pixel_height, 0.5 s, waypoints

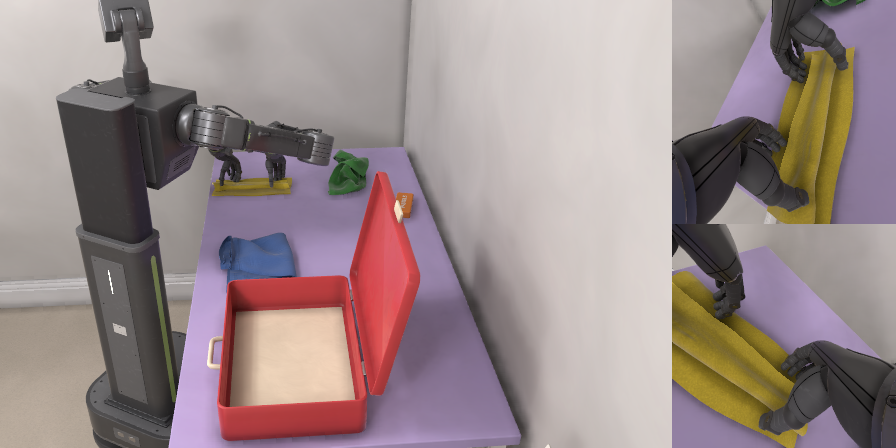R -212 1069 2102, 0 97 -24, -1 24 97, 60, tips 12 3 105, 18 75 105, 3 76 105, -11 76 102, -23 77 91. L -357 1068 2102, -14 97 -20, -55 -24 -80, 60, tips 12 -3 104, 17 -75 105, 3 -76 105, -11 -76 102, -23 -77 91. Base. Camera 1097, 0 51 86, 100 0 0

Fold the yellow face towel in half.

R271182028500500500499t500502500i500498500m500500500r500500500l500500500 L228182028500501500501t500500500i500500501m500501500r500501500l500500500 B500500500
